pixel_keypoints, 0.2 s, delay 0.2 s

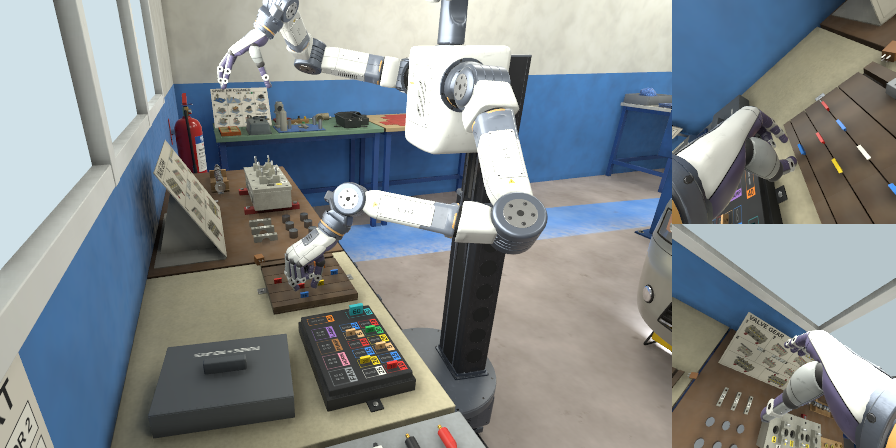R -241 -375 1113, 0 92 39, -98 8 -17, 96, tips 15 -12 123, 21 106 124, 4 106 125, -13 107 122, -28 104 102. L -70 135 933, 0 92 39, 96 -12 26, 13, tips 15 -27 124, 15 -67 125, 7 -43 74, -10 -40 66, -21 -39 59. Base. Camera 1352, 0 -92 -39

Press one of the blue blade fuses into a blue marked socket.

R406217500t500500500 L467517504474588503462591505t500500500i500500500m500500500r500500499l501500500 B500500500
